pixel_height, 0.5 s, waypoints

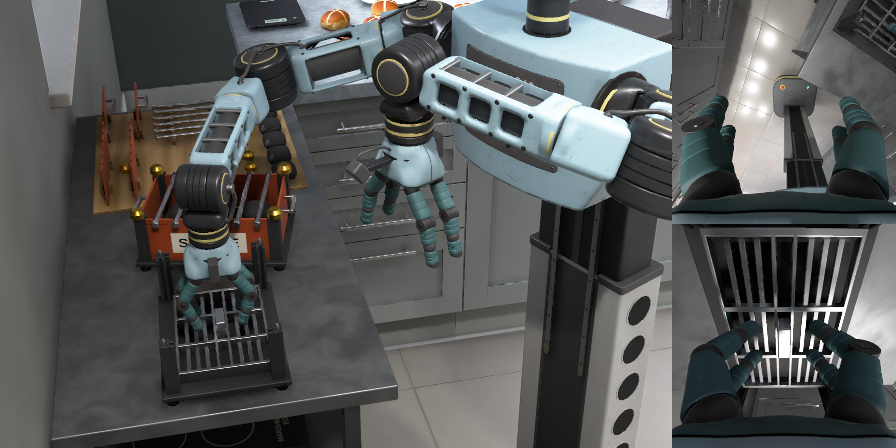R -213 896 1240, 1 100 1, 98 -1 18, 52, tips 19 -34 131, 19 34 131, -19 34 131, -19 -34 131. L 68 664 1084, 0 100 0, -58 0 81, 112, tips 19 66 131, 19 -66 131, -19 -66 131, -19 66 131. Base. Camera 960, -2 51 86, 100 4 0

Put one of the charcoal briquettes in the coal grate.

R232210163t500499500i500501500m500501500r500499500 L409229296 B500500500
